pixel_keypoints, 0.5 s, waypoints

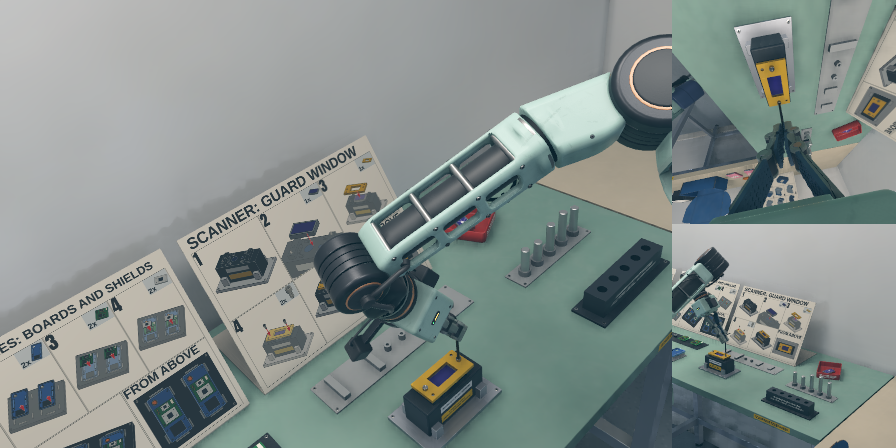R 167 150 851, 54 35 77, -70 -32 64, 3. Camera 793, -16 -80 -57

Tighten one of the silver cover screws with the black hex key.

R565607529616658505608646505
